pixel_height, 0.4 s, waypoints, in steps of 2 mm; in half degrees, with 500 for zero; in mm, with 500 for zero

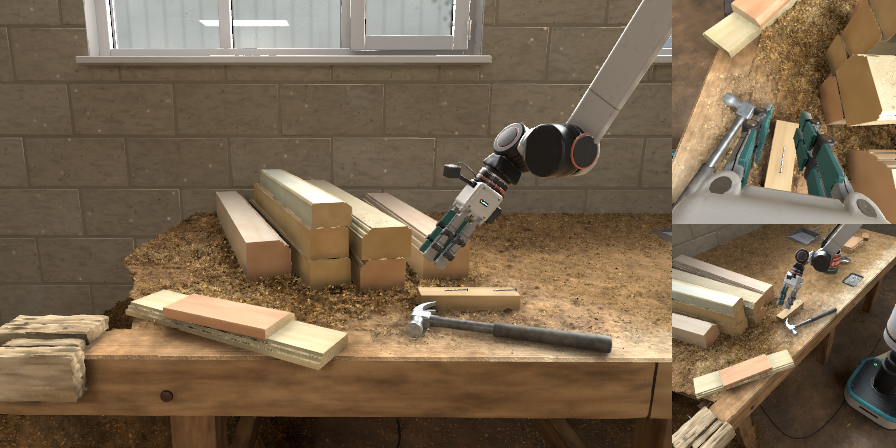R 200 243 900, -59 81 1, 4 1 100, 40. Camera 1167, 0 20 98, 100 0 0

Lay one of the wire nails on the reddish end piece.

R459256454500497498500
